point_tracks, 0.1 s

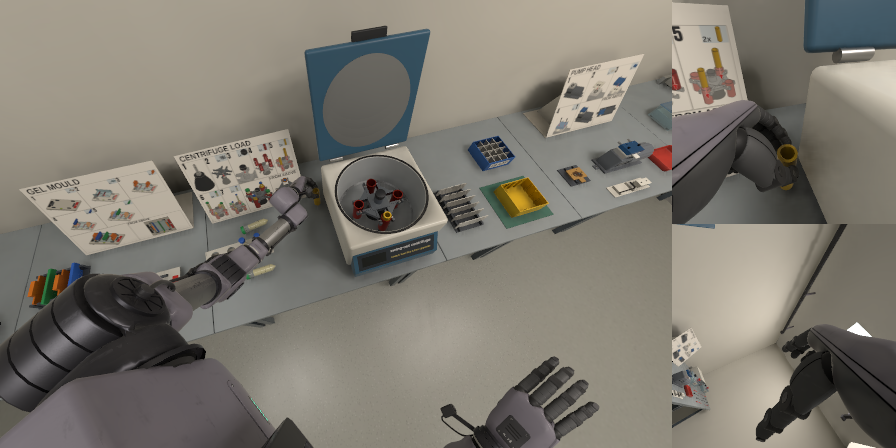R 394 304 449, 90 -21 37, 0 -86 -51, 96, tips 15 -12 123, 26 105 124, 5 106 125, -16 106 122, -40 102 103. L -86 -136 991, 55 21 81, 28 87 -41, 29, tips 15 -25 124, 22 -67 125, 5 -69 125, -11 -40 67, -27 -38 60. Base. Camera 930, 0 -43 -90
0: (502.7, 416.9, 0.405)
1: (530.8, 399.2, 0.479)
2: (558.5, 367.2, 0.420)
3: (0.015, -0.012, 0.123)
4: (0.026, 0.105, 0.124)
5: (0.005, 0.106, 0.125)
6: (-0.016, 0.106, 0.122)
7: (-0.040, 0.102, 0.103)
10: (294.3, 180.3, 0.894)
11: (315.7, 195.2, 0.981)
12: (312.8, 185.7, 1.001)
13: (0.015, -0.025, 0.124)
14: (0.022, -0.067, 0.125)
15: (0.005, -0.069, 0.125)
16: (-0.011, -0.040, 0.067)
17: (-0.027, -0.038, 0.060)
base: (0.000, 0.000, 0.000)

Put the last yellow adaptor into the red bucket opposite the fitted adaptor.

10: (294.3, 180.2, 0.894)
11: (315.5, 194.5, 0.983)
12: (313.0, 186.4, 1.000)
13: (0.015, -0.027, 0.124)
14: (0.022, -0.064, 0.125)
15: (0.005, -0.064, 0.125)
